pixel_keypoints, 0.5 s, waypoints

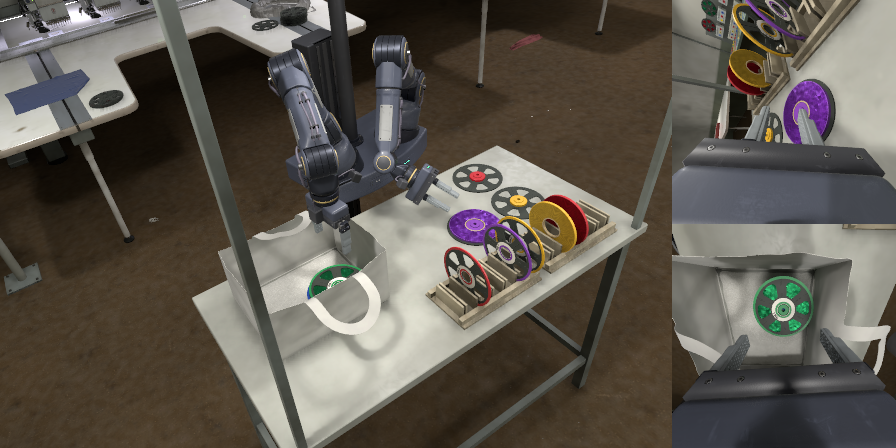R -10 34 1312, 12 77 63, 62 44 -65, 103. L 335 -66 1552, 84 53 -11, -40 75 53, 40. Base. Camera 1051, -11 -76 -63

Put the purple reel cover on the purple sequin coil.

R488456493480497494510531494 L589431481615480469626462483
